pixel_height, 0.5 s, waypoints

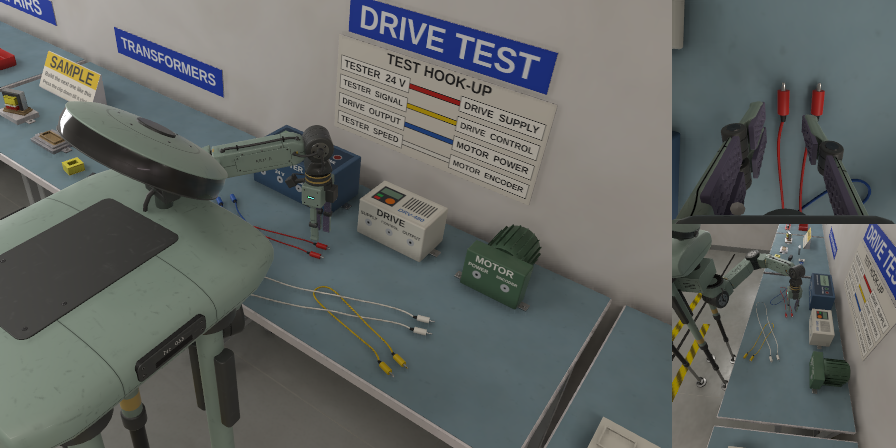R 4 993 1285, 4 100 -3, -39 -1 -92, 34. Base. Camera 1053, 3 60 80, 100 -5 0

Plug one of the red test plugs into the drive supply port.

R318232045501501499500 B500500500
